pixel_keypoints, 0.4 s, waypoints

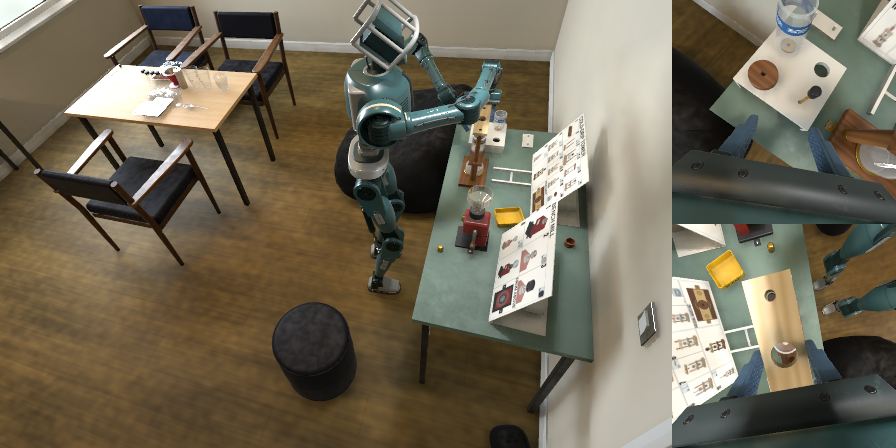R 621 -449 1794, 6 78 62, -94 -16 29, 57. L 636 -494 2093, 61 48 63, 9 75 -65, 70. Base. Camera 2224, -13 -64 -76

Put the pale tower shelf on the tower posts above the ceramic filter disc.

R649302503652344504636342502 L616326500
